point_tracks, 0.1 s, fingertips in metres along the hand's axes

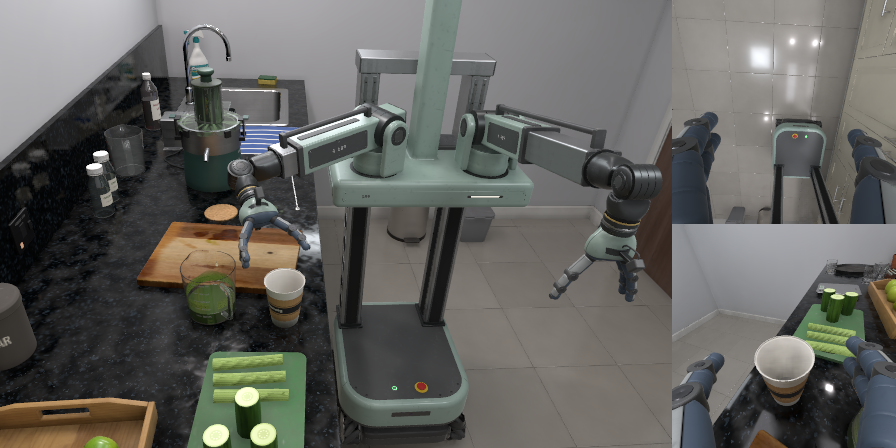R -134 61 1113, 42 74 -52, -88 21 -42, 124, tips 0 -71 146, 12 70 147, -12 70 147. L 508 135 997, -5 85 52, -100 0 -9, 126, tips 0 75 145, 12 -74 147, -12 -74 147. Camera 797, 5 -85 -52
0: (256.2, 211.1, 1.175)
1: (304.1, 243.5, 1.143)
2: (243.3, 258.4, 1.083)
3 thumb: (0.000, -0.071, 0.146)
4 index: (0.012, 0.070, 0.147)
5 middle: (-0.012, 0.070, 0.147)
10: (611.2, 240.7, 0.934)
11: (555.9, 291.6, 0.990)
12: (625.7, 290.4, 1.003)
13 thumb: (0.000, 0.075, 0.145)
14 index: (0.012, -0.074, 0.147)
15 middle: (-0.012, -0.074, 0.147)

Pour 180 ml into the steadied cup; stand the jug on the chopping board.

0: (257.4, 217.9, 1.176)
1: (300.9, 251.5, 1.140)
2: (249.3, 264.5, 1.088)
3 thumb: (0.000, -0.060, 0.146)
4 index: (0.012, 0.058, 0.147)
5 middle: (-0.012, 0.059, 0.147)
10: (611.2, 240.7, 0.934)
11: (555.8, 291.6, 0.990)
12: (625.6, 290.4, 1.003)
